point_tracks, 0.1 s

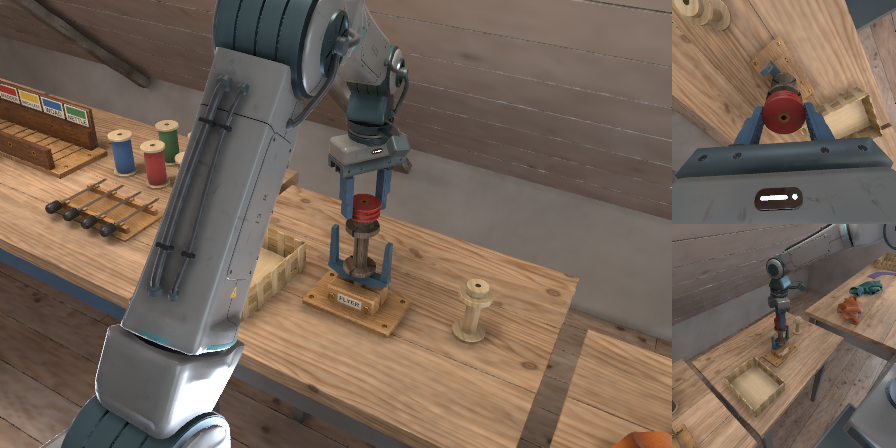R 45 -30 974, -4 83 55, -87 24 -42, 52. Camera 720, 4 -83 -55
0: (368.0, 135.4, 0.907)
1: (382.0, 199.0, 0.989)
2: (343.3, 209.3, 0.958)

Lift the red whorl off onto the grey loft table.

0: (368.1, 133.3, 0.905)
1: (372.8, 194.2, 0.993)
2: (352.8, 210.8, 0.949)
